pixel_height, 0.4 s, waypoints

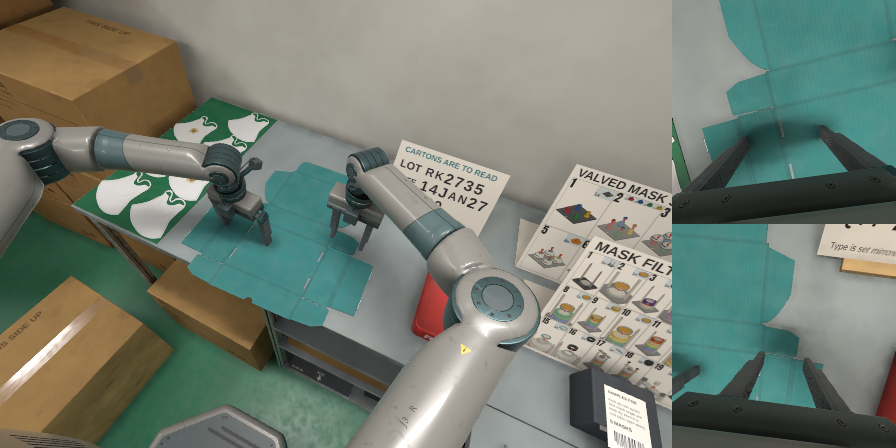R 79 689 470, -6 100 2, 91 6 -41, 70. L -197 735 515, 3 100 6, 89 0 -46, 128. Base. Camera 750, 6 80 60, 100 -7 0

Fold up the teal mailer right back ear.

R347238061500500500500 L244233008498500501501 B500500500
